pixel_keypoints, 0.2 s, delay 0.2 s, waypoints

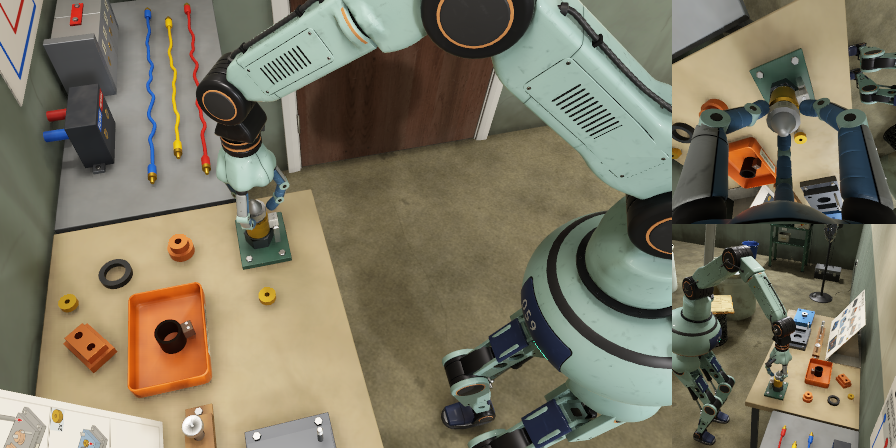R -141 -27 900, 0 62 79, 79 48 -37, 40, tips 0 -28 147, 25 14 146, -25 14 146. Base. Camera 794, 0 -61 -79

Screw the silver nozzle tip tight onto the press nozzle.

R409401501406466497430484504t500505500i496498500m504498500 B500500500
